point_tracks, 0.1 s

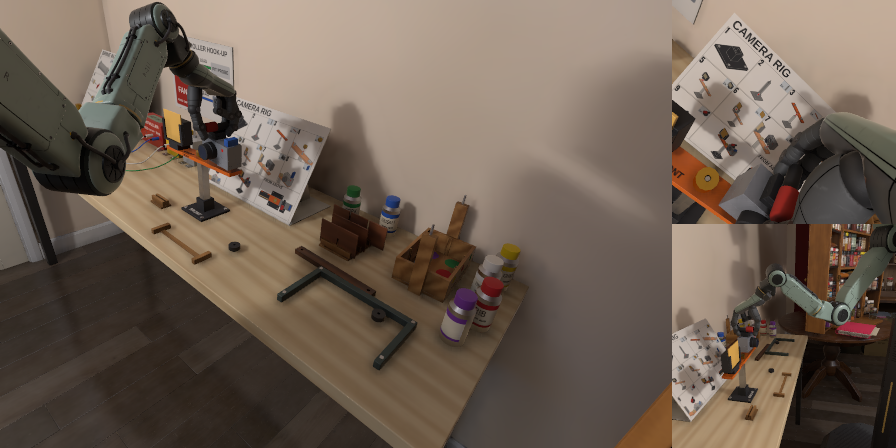R -305 -235 930, -3 89 45, 61 -34 72, 46, tips 19 24 148, 31 90 150, 7 87 149, -13 52 68. Base. Camera 1354, 11 -86 -50
0: (208.1, 79.2, 0.876)
1: (203.0, 132.1, 0.906)
2: (224.9, 127.9, 0.953)
3: (0.019, 0.024, 0.148)
4: (0.031, 0.090, 0.150)
5: (0.007, 0.087, 0.149)
6: (-0.013, 0.052, 0.068)
base: (0.000, 0.000, 0.000)

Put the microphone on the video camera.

0: (207.7, 78.4, 0.874)
1: (205.1, 131.0, 0.910)
2: (222.2, 127.7, 0.946)
3: (0.020, 0.042, 0.144)
4: (0.029, 0.078, 0.148)
5: (0.008, 0.082, 0.148)
